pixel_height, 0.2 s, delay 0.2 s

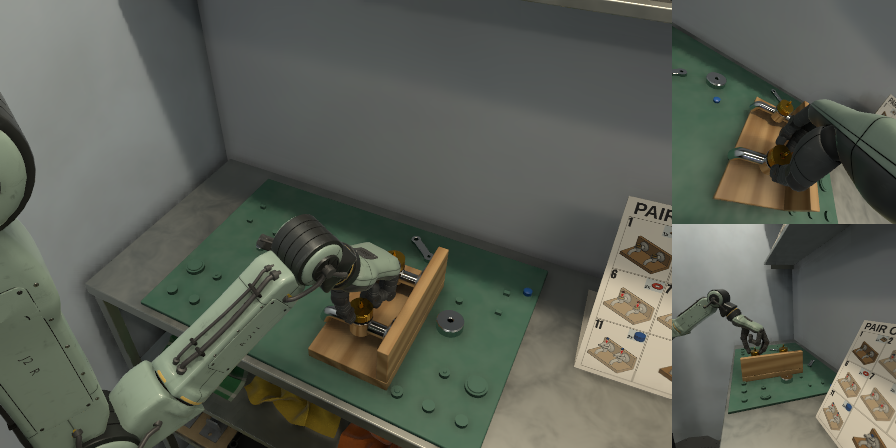R 18 725 613, 0 100 0, 68 0 73, 32, tips 19 30 148, 31 81 150, 8 82 149, -13 50 69. Base. Camera 841, -2 66 75, 100 3 0

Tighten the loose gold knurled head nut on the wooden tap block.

R359304116500559499485t502510498i499495499m500495499r500502498 B500500500
